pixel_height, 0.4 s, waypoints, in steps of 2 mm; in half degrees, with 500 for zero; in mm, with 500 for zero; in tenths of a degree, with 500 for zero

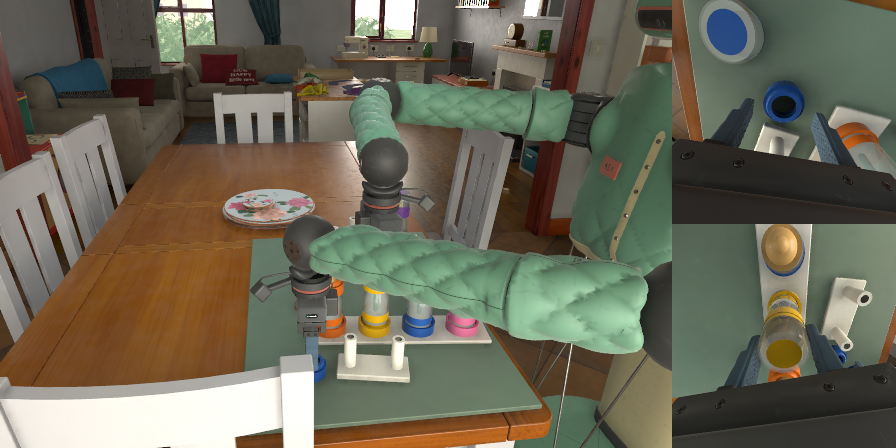R 86 452 825, 0 100 0, 25 0 -97, 51. L -37 549 699, 0 100 0, -8 0 100, 69. Base. Camera 1393, 0 40 91, 100 -1 0

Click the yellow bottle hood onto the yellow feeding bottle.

R377269466500500500516 L310360408 B500500500
